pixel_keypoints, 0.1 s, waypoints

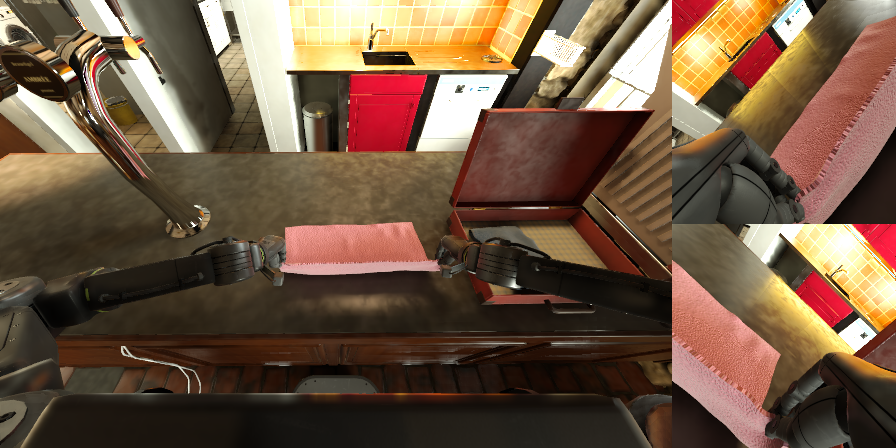R 277 96 596, 0 58 81, 0 -81 58, 0, tips 14 34 104, 18 44 106, 3 40 104, -10 38 102, -23 40 92. L -146 98 594, 1 58 81, -26 78 -56, 0, tips 13 -28 103, 18 -40 105, 3 -39 106, -10 -38 102, -23 -40 92. Base. Head 0 52. Camera 636, 0 -62 -79

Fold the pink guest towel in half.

R623536502602569512600559509t506541470i497473485m502490493r500500500l500501500 L434534510443571512446560511t505461476i496525485m502513492r500499500l500499500 B500499500
